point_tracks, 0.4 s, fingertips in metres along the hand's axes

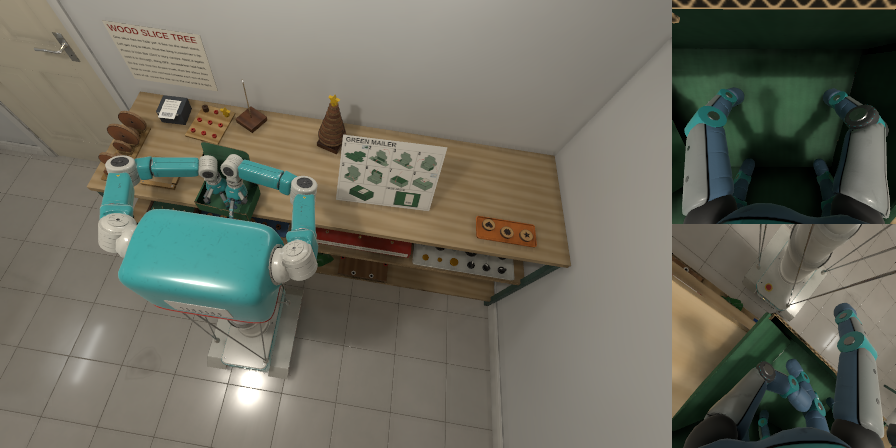R -406 -71 1476, -10 68 73, -97 -22 8, 0, tips 0 22 86, 73 0 123, 0 13 125, -74 0 123. L -502 -125 1555, -4 44 90, -85 45 -26, 109, tips 0 61 123, 62 0 124, 0 -61 123, -62 0 123. Base. Camera 2176, 5 -44 -90
0: (234.5, 184.2, 1.389)
1: (240.0, 206.5, 1.476)
2: (235.4, 205.5, 1.477)
3 thumb: (0.000, 0.022, 0.086)
4 index: (0.073, 0.000, 0.123)
5 middle: (0.000, 0.013, 0.125)
6 ring: (-0.074, 0.000, 0.123)
10: (213.6, 179.6, 1.447)
11: (207.1, 201.0, 1.538)
12: (234.5, 188.4, 1.571)
13 thumb: (0.000, 0.061, 0.123)
14 index: (0.062, 0.000, 0.124)
15 middle: (0.000, -0.061, 0.123)
16 ring: (-0.062, 0.000, 0.123)
base: (0.000, 0.000, 0.000)

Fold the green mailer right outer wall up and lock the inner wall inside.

0: (233.1, 185.2, 1.402)
1: (241.6, 207.9, 1.485)
2: (237.2, 207.1, 1.489)
3 thumb: (0.000, 0.023, 0.085)
4 index: (0.073, 0.000, 0.124)
5 middle: (0.000, 0.007, 0.124)
6 ring: (-0.073, 0.000, 0.123)
10: (214.3, 182.1, 1.462)
11: (208.1, 203.1, 1.553)
12: (234.6, 190.8, 1.586)
13 thumb: (0.000, 0.058, 0.124)
14 index: (0.056, 0.000, 0.125)
16 ring: (-0.056, 0.000, 0.125)
